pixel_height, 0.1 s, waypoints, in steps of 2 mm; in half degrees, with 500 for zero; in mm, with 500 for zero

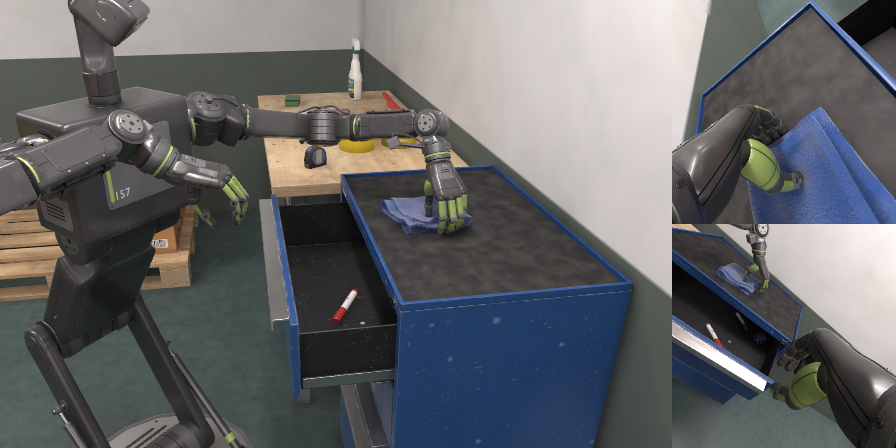R -202 441 959, 23 97 6, 95 -23 20, 25, tips 15 27 124, 21 67 125, 4 67 125, -12 67 121, -28 70 109. L 230 582 1240, -3 99 11, -29 -11 95, 59, tips 15 -9 124, 21 -82 125, 4 -83 125, -13 -83 122, -27 -85 110. Camera 1560, 0 43 90, 100 0 0

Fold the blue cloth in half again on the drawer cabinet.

R223216560500500500499t500499500i500500500m500501500r500500501l500500500 L434221487503500502479t500493500i500506500m500507500r500507500l500504500
